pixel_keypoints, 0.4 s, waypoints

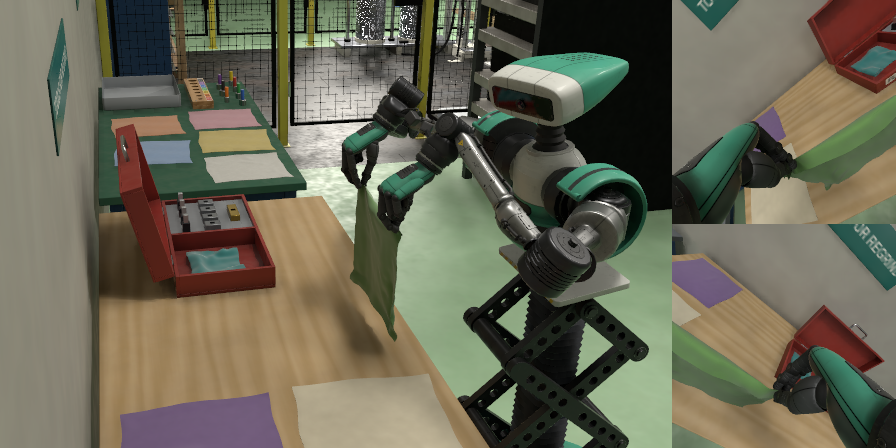R 53 -96 1802, -2 91 41, -97 9 -25, 0, tips 15 38 126, 22 51 126, 7 50 126, -10 43 55, -22 42 51. L 119 1 1594, -2 91 41, 97 -9 23, 0, tips 15 -47 123, 24 -45 124, 5 -49 124, -10 -43 56, -22 -42 51. Base. Camera 951, 2 -91 -41

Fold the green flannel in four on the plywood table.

R518378503522452504511453503t505537482i497484492m497484491r500500500l500500500 L554436505556518505544519504t504473486i494513494m500512492r500500500l501501500 B500500500
